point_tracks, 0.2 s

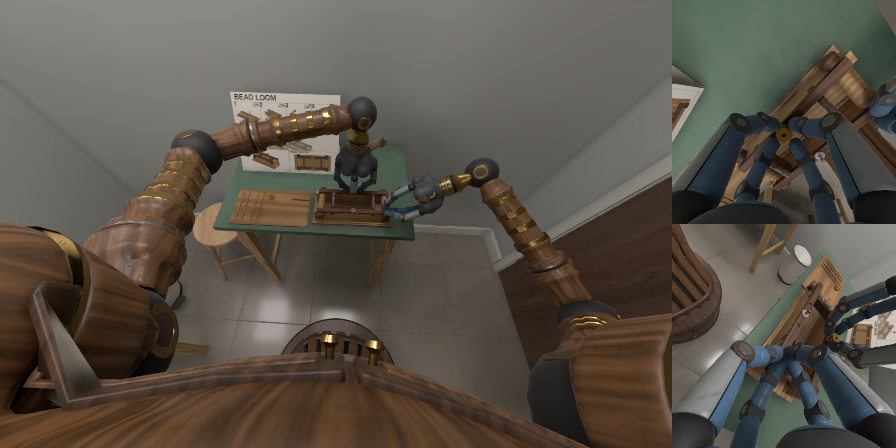R 181 -53 772, -76 31 57, 5 -85 52, 8, tips 0 -14 178, 11 -1 178, 2 13 179, -8 0 175. L 65 -132 815, 0 53 85, 99 11 -7, 27, tips 0 23 179, 23 0 179, 0 -23 179, -24 0 179. Base. Camera 726, 0 -52 -85
0: (421.8, 194.5, 0.704)
1: (387.9, 211.0, 0.765)
2: (387.3, 204.4, 0.779)
3: (0.000, -0.014, 0.178)
4: (0.011, -0.001, 0.178)
5: (0.002, 0.013, 0.179)
6: (-0.008, 0.000, 0.175)
10: (355.3, 161.5, 0.713)
11: (359.3, 187.2, 0.814)
12: (346.5, 186.0, 0.817)
13: (0.000, 0.023, 0.179)
14: (0.023, 0.000, 0.179)
15: (0.000, -0.023, 0.179)
16: (-0.024, 0.000, 0.179)
base: (0.000, 0.000, 0.000)

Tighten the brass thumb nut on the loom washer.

0: (421.3, 194.9, 0.706)
1: (387.4, 210.4, 0.769)
2: (387.0, 205.7, 0.779)
3: (0.000, -0.013, 0.177)
4: (0.007, 0.000, 0.176)
5: (0.002, 0.009, 0.177)
6: (-0.011, 0.001, 0.177)
10: (355.3, 161.5, 0.714)
11: (358.0, 187.1, 0.814)
12: (347.7, 186.1, 0.817)
13: (0.000, 0.018, 0.179)
14: (0.018, 0.000, 0.179)
15: (0.000, -0.018, 0.179)
16: (-0.020, 0.000, 0.179)
